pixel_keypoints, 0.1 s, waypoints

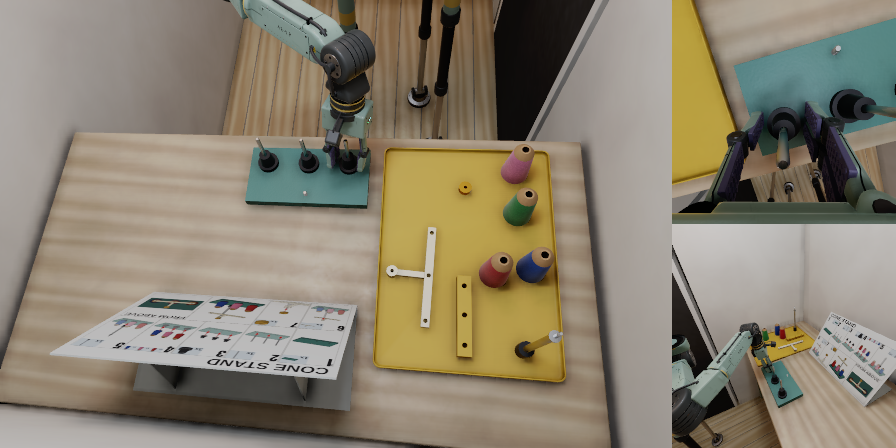R 23 -134 995, 1 57 82, -93 -29 22, 48. Base. Camera 938, -11 -36 -93

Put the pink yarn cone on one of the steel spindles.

R510306467 B500500500
